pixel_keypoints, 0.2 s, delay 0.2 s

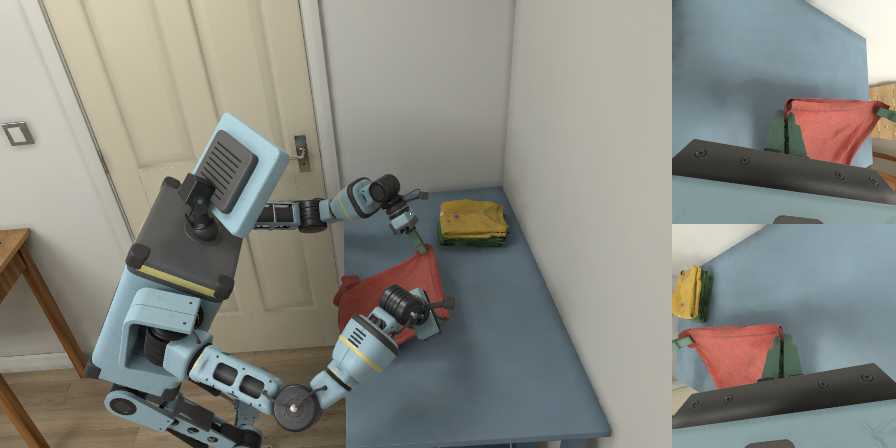R 254 241 1411, 55 31 78, 27 81 -51, 2. L 252 73 1653, 53 85 2, -29 20 -94, 3. Base. Camera 1157, -11 -81 -57

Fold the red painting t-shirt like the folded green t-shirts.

R587639511605649509608658512 L569494507590546511591545506 B500500500
